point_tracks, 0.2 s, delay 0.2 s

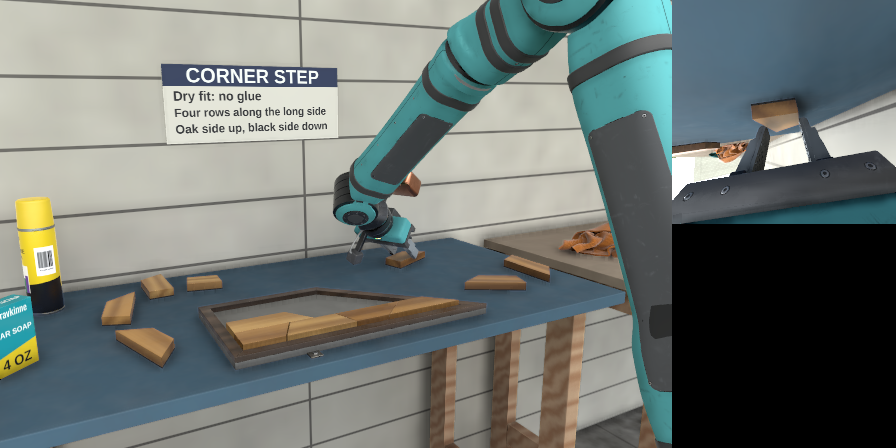R 145 58 1180, 48 47 74, -80 -11 59, 42. Camera 325, -1 -98 -20
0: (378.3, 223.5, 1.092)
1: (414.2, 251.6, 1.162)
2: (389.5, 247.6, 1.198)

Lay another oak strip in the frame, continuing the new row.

0: (378.6, 208.5, 1.082)
1: (411.7, 237.2, 1.157)
2: (391.5, 234.4, 1.186)
